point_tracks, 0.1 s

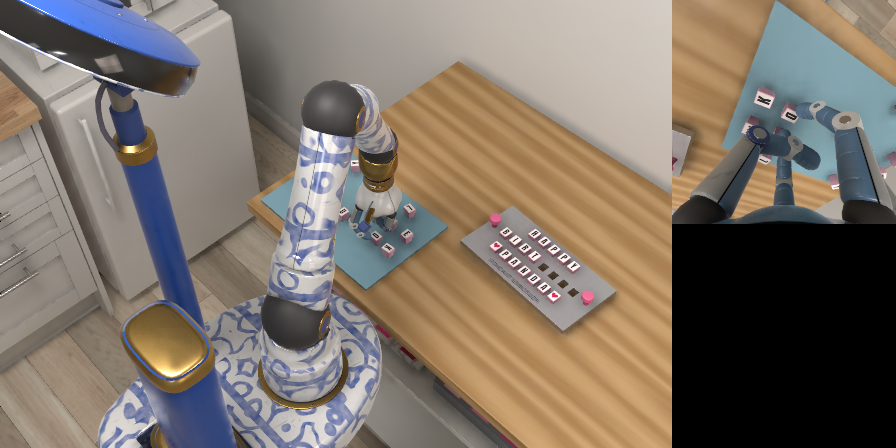R 89 16 1892, 4 65 76, -65 -56 52, 35, tips 0 29 102, 21 12 146, -21 12 146. Base. Camera 1513, -5 -64 -76
0: (377.7, 191.3, 1.801)
1: (387.4, 238.5, 1.878)
2: (369.2, 223.3, 1.907)
3: (0.000, 0.029, 0.102)
4: (0.021, 0.012, 0.146)
5: (-0.021, 0.012, 0.146)
base: (0.000, 0.000, 0.000)

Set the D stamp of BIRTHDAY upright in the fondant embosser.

0: (377.7, 193.2, 1.806)
1: (387.4, 240.2, 1.882)
2: (369.1, 225.0, 1.911)
3: (0.000, 0.028, 0.102)
4: (0.022, 0.012, 0.147)
5: (-0.022, 0.012, 0.147)
